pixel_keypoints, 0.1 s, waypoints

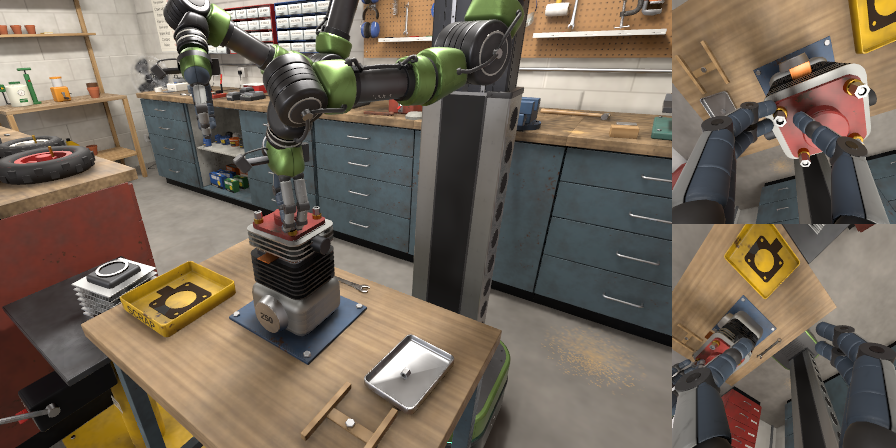R -276 -208 826, 4 90 44, -28 -41 87, 70, tips 0 -45 145, 12 43 147, -12 43 146. L -84 -9 691, 1 91 42, -43 -37 82, 19, tips 0 19 146, 12 -17 147, -12 -19 147. Base. Camera 549, -4 -90 -44

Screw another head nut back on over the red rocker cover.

R360263500370361496371348503t500500500i500500500m500500500 L447392500446487491458494508t500501500i500500500m500501500 B500500500
